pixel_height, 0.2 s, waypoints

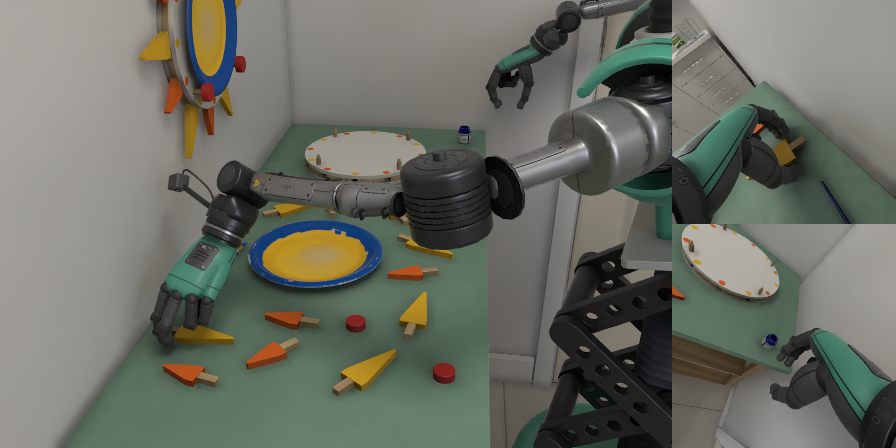R 385 501 1553, 0 100 0, -92 0 38, 34, tips 15 22 124, 24 72 126, 7 71 125, -10 40 66, -21 39 60. L -236 586 826, -20 98 3, 43 6 90, 50, tips 15 -14 124, 24 -79 126, 6 -80 125, -10 -40 66, -21 -39 59. Base. Camera 603, -1 46 89, 100 3 0

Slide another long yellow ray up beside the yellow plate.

R508102102500500500499t500500500i499500499m500500500r500500499l500500500 L182325016500501500490t500494500i500505500m500505500r500500500l500500501 B500500500
